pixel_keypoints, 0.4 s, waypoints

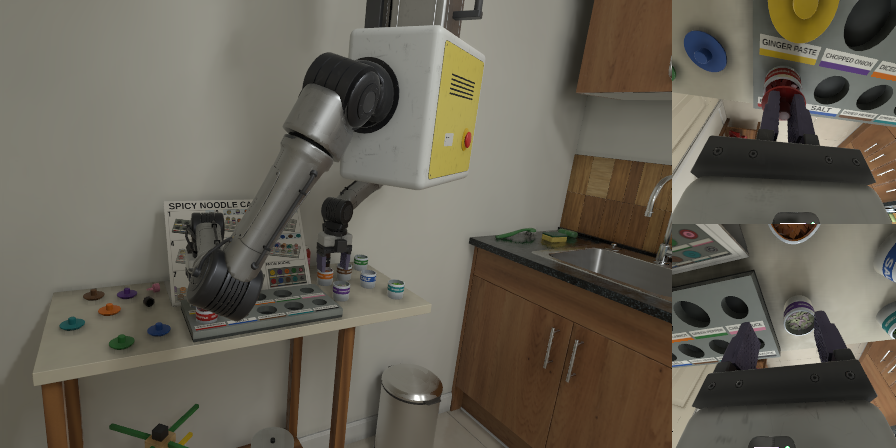R -10 127 1303, -8 97 24, 88 -5 47, 68. L -318 176 1055, -8 97 25, 88 -5 47, 14. Base. Camera 537, 8 -97 -24

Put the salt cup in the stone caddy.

R535502575520556575542553573 L372535500377603498366606502 B500500500
